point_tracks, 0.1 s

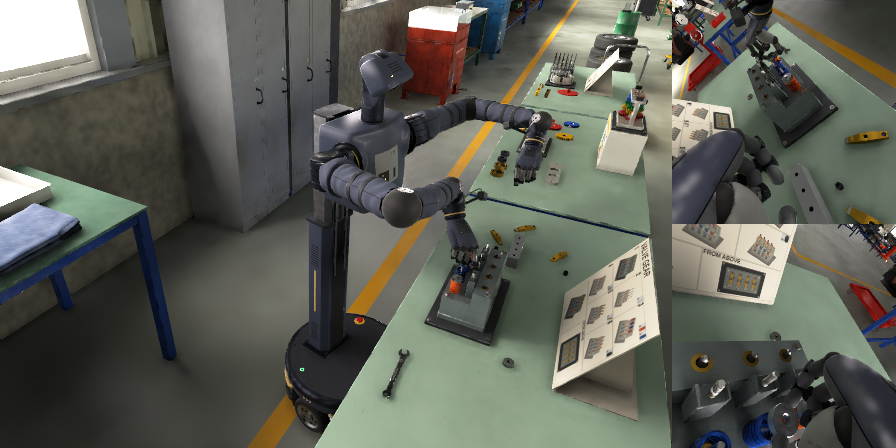R 369 117 1393, -2 85 52, 31 50 -81, 14, tips 17 26 106, 17 67 108, 6 44 67, -10 41 59, -22 40 54. L 628 -138 1655, -3 85 53, 47 -45 76, 11, tips 18 -29 106, 17 -66 108, 7 -44 74, -9 -41 66, -21 -39 59. Base. Camera 1823, 3 -85 -53
0: (468.7, 228.1, 1.331)
1: (458.8, 259.7, 1.407)
2: (464.9, 266.4, 1.379)
3: (0.017, 0.026, 0.106)
4: (0.017, 0.067, 0.108)
5: (0.006, 0.044, 0.067)
6: (-0.010, 0.041, 0.059)
7: (-0.022, 0.040, 0.054)
10: (524.7, 150.9, 1.591)
11: (517.2, 181.4, 1.666)
12: (515.5, 184.9, 1.643)
13: (0.018, -0.029, 0.106)
14: (0.017, -0.066, 0.108)
15: (0.007, -0.044, 0.074)
16: (-0.009, -0.041, 0.066)
17: (-0.021, -0.039, 0.059)
base: (0.000, 0.000, 0.000)

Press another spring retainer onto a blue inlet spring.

0: (467.8, 230.2, 1.333)
1: (458.1, 261.9, 1.409)
2: (463.7, 268.1, 1.383)
3: (0.016, 0.027, 0.106)
4: (0.018, 0.063, 0.106)
5: (0.007, 0.044, 0.066)
6: (-0.010, 0.042, 0.059)
7: (-0.021, 0.040, 0.054)
10: (524.6, 150.9, 1.591)
11: (517.2, 181.4, 1.666)
12: (515.5, 184.9, 1.643)
16: (-0.010, -0.040, 0.065)
